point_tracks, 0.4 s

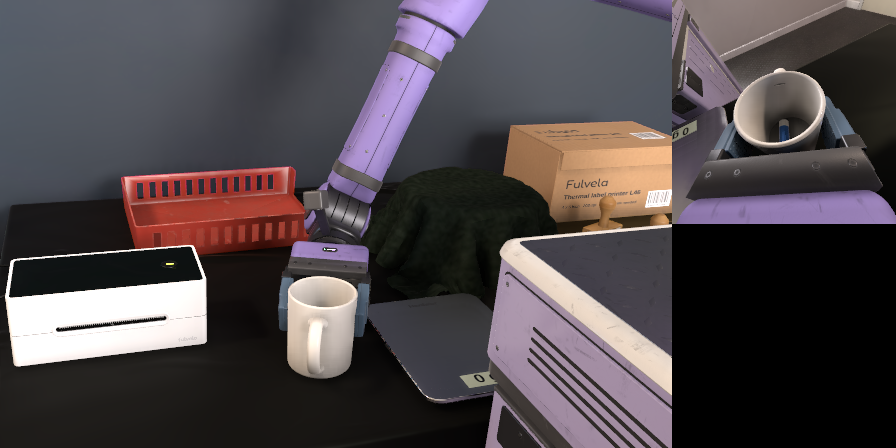R -16 107 867, -10 63 -77, -100 -7 6, 77. Camera 485, 6 -92 -38
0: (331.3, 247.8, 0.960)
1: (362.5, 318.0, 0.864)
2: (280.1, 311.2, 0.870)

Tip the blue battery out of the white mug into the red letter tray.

0: (332.8, 222.4, 0.959)
1: (354.9, 293.8, 0.866)
2: (281.7, 285.1, 0.874)
